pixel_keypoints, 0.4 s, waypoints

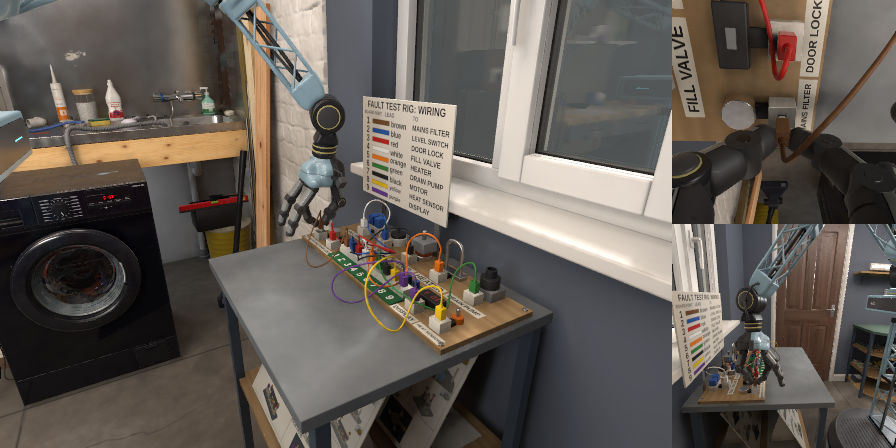R -44 -14 1087, -8 89 45, -88 15 -44, 5, tips 0 -17 175, 30 95 176, 0 11 177, -30 95 176. Base. Camera 447, -2 -93 -36

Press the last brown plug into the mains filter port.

R486434504486496502480497505t500519491i500500500m500470484r500501500 B500500500
